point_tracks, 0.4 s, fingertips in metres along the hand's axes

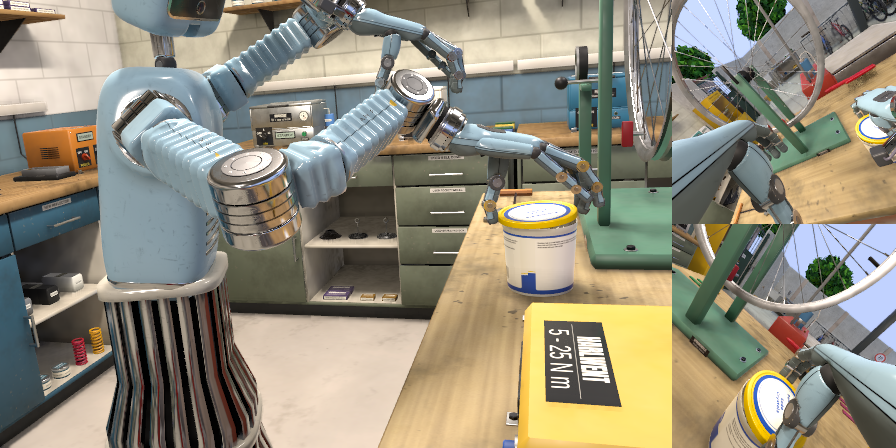R 288 -23 911, 19 96 22, 97 -15 -19, 107, tips 16 28 126, 25 151 127, 6 152 129, -12 169 119, -28 152 106. L 141 -234 1084, 8 97 23, -100 9 -1, 108, tips 16 -23 126, 25 -155 127, 6 -155 127, -11 -156 122, -28 -156 103. Camera 331, -9 -97 -23
0: (524.0, 124.4, 0.885)
1: (490.0, 213.6, 0.923)
2: (580.4, 199.8, 0.899)
3 thumb: (0.016, 0.028, 0.126)
4 index: (0.025, 0.151, 0.127)
5 middle: (0.006, 0.152, 0.129)
6 ring: (-0.012, 0.169, 0.119)
7 little: (-0.028, 0.152, 0.106)
10: (413.2, 13.6, 1.057)
11: (380.0, 89.9, 1.084)
12: (454.1, 83.5, 1.085)
13 thumb: (0.016, -0.023, 0.126)
14 index: (0.025, -0.155, 0.127)
15 middle: (0.006, -0.155, 0.127)
16 ring: (-0.011, -0.156, 0.122)
17 little: (-0.028, -0.156, 0.103)

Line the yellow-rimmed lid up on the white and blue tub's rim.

0: (527.6, 127.8, 0.890)
1: (494.1, 216.1, 0.928)
2: (582.0, 203.4, 0.904)
3 thumb: (0.016, 0.028, 0.127)
4 index: (0.025, 0.150, 0.127)
5 middle: (0.006, 0.148, 0.130)
7 little: (-0.028, 0.153, 0.106)
10: (413.1, 13.6, 1.057)
11: (380.0, 89.9, 1.084)
12: (454.1, 83.4, 1.085)
